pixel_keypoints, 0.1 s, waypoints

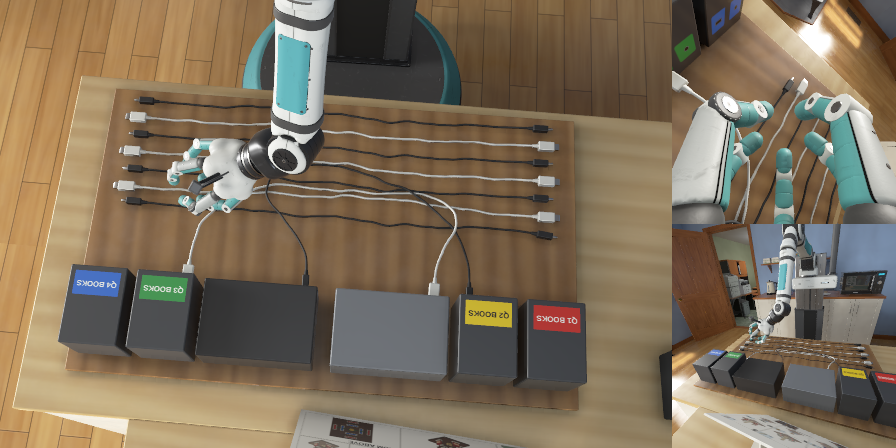R -244 -67 1371, -73 20 65, 22 -83 51, 45, tips 0 -31 147, 29 -9 147, 18 25 146, -18 25 146, -30 -10 147. Base. Camera 1412, 0 -31 -95

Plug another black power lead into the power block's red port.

R381429530330474529346426530t500499501i500500500m500500500r500500500l500500500 B500500500
